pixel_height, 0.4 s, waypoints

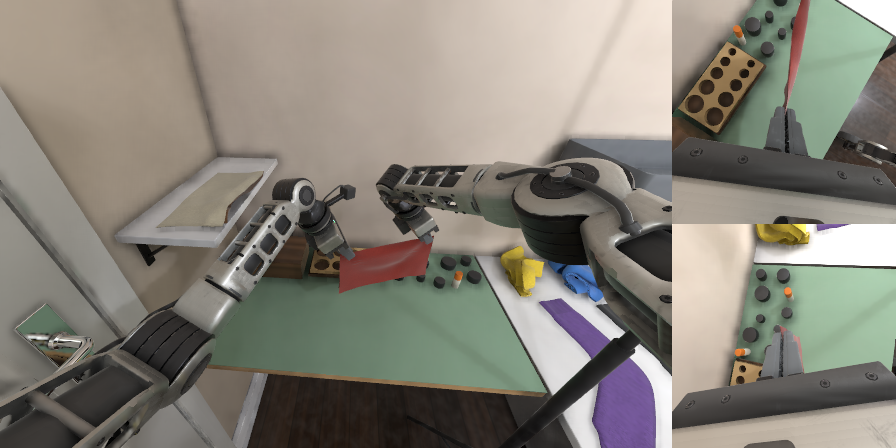R 229 393 515, 53 82 23, 29 8 -95, 2. L 29 393 457, 50 84 22, 29 8 -95, 2. Base. Head 0 34. Camera 615, 0 56 83, 100 0 0

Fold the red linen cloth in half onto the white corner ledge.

R422215273516489506498 L345234274516489505498 B500500500 E501500
